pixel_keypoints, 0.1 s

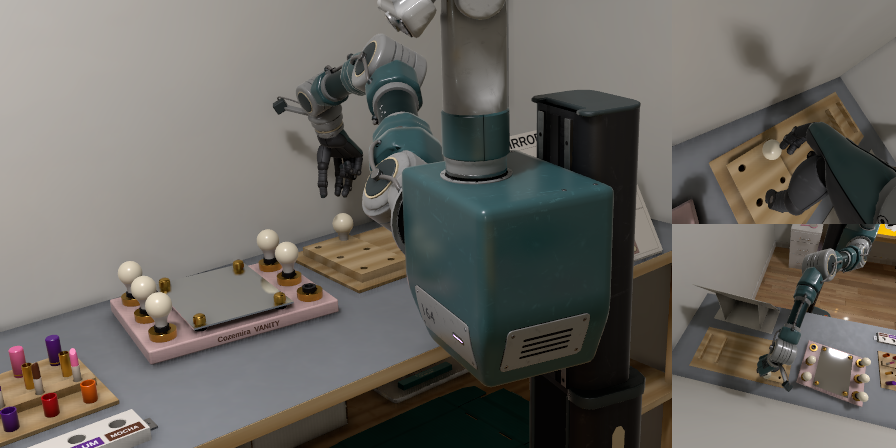R -7 -69 1842, -5 99 10, 48 -6 88, 61, tips 15 9 124, 23 85 125, 6 85 125, -10 40 66, -21 39 59. Base. Camera 677, -7 -94 -32

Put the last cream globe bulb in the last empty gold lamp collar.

R503369521498456517508453523t500500500i500500500m500500500r500500500l500500499 B500500500
